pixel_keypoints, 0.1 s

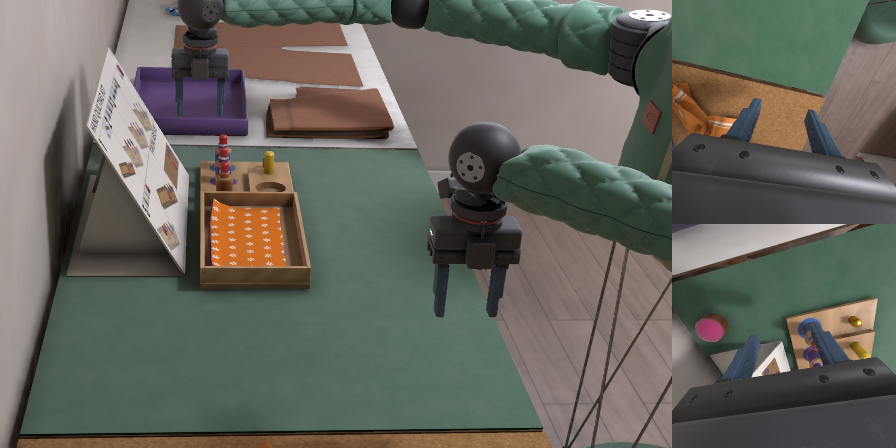R -273 -231 2253, -5 90 43, 99 1 11, 68. L 169 107 1457, -6 90 43, 99 1 12, 59. Camera 891, 6 -90 -43

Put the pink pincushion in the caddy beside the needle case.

R349244501327329501371331501 L638497500657620500598620500
